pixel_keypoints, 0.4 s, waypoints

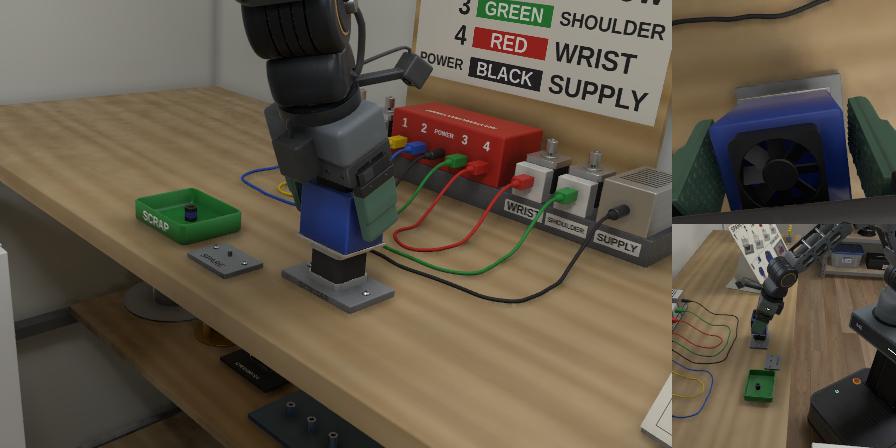R 7 -17 685, 19 79 59, 70 31 -64, 76. Camera 1193, 7 -93 -36

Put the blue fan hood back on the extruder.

R461231449447394465536447445
